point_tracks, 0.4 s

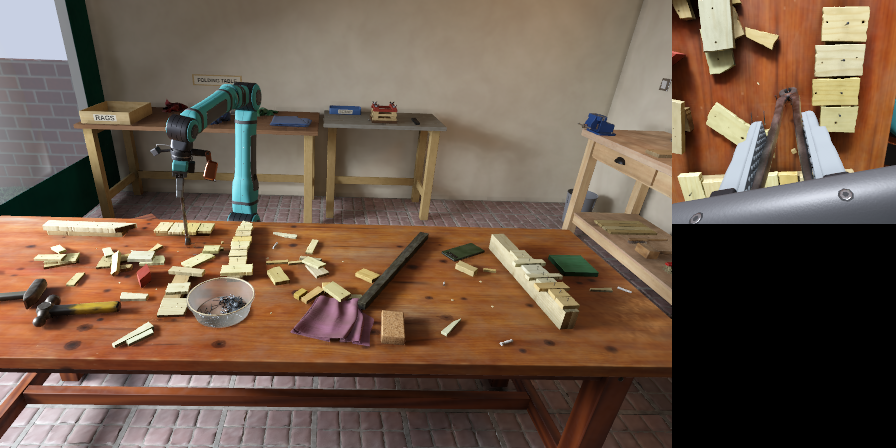R -547 -113 1480, -18 90 39, -24 -43 87, 33. Base. Camera 1543, 4 -90 -44
0: (180.3, 157.8, 1.432)
1: (178.3, 193.5, 1.456)
2: (179.6, 188.0, 1.503)
base: (0.000, 0.000, 0.000)

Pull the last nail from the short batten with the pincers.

0: (181.0, 161.3, 1.422)
1: (179.6, 199.0, 1.447)
2: (181.4, 185.5, 1.522)
